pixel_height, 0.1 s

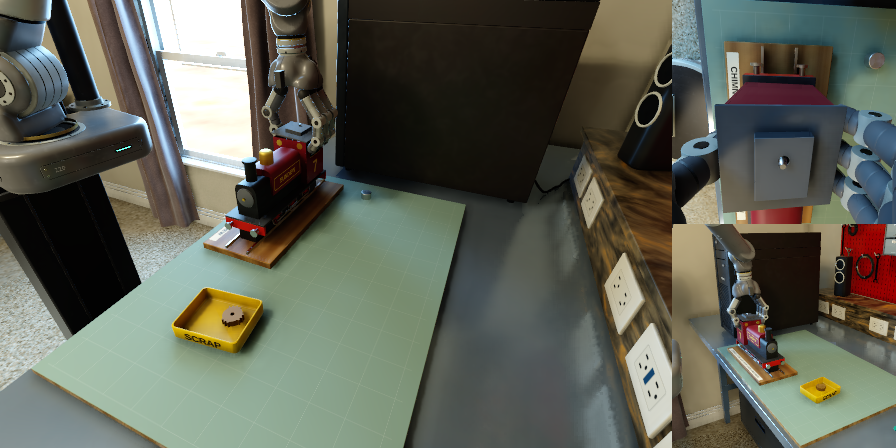R -79 284 787, 5 100 -2, 91 -5 -41, 79, tips 0 -56 176, 30 46 178, 0 46 178, -30 46 178. Base. Camera 456, 1 55 83, 100 -2 0

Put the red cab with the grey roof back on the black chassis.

R299136172500500500486t500499500i500499500m500499500r500499500 B500500500
